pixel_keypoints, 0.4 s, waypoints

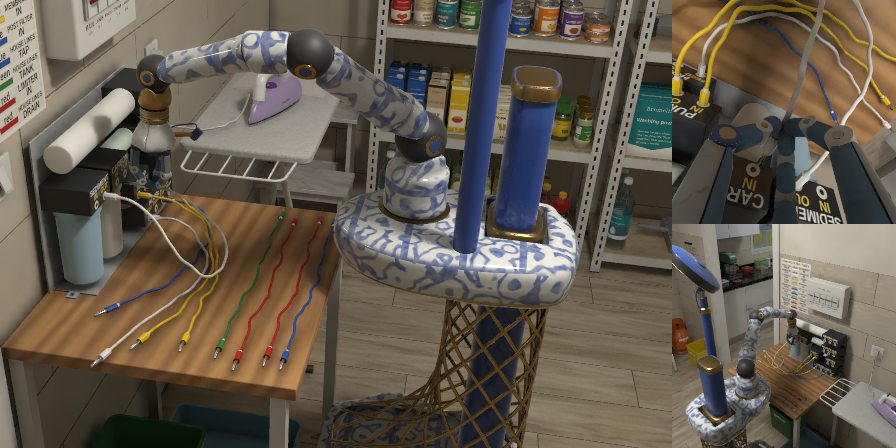R -394 -87 1896, -12 86 49, -21 46 -86, 2, tips 0 -12 147, 8 5 145, -3 5 143. Base. Camera 1075, 4 -88 -48

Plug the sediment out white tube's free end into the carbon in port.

R310358501312432499310437502t500513494i489493493m507493495
